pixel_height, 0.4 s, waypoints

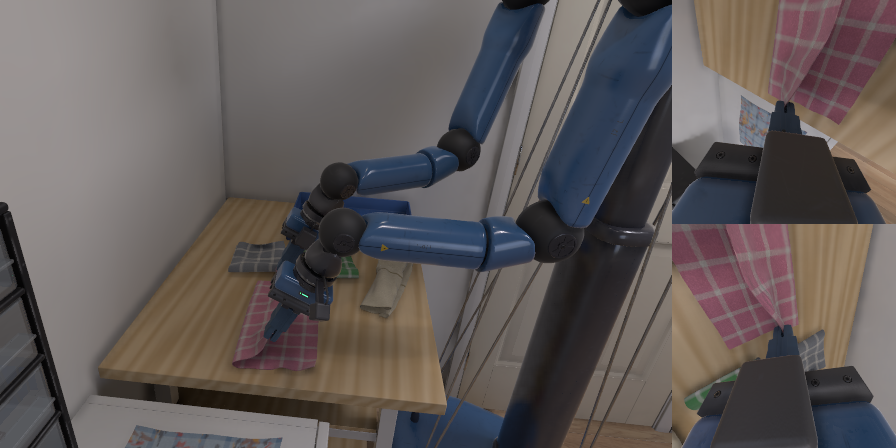R -80 508 817, -47 88 -4, -88 -48 0, 2. L -76 507 604, -48 88 -1, 88 48 1, 2. Base. Camera 583, 3 44 90, 100 -6 0

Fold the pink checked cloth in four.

R295270063501500496502 L288336063500500496502 B500500500
